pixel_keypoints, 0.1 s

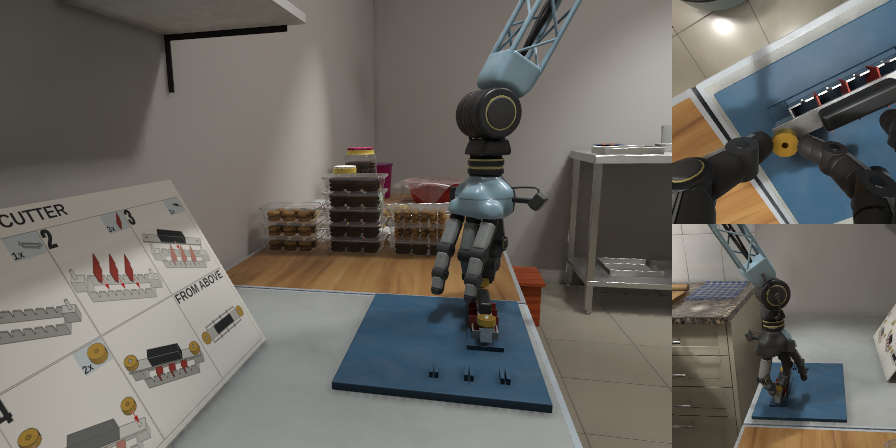R 259 89 858, 2 98 19, -69 15 -71, 21, tips 0 -22 176, 30 95 176, 0 22 178, -30 95 176. Camera 334, -2 -98 -19

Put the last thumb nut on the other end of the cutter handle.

R647474498647571494640576506t500506498i500501500m500489497r500500500
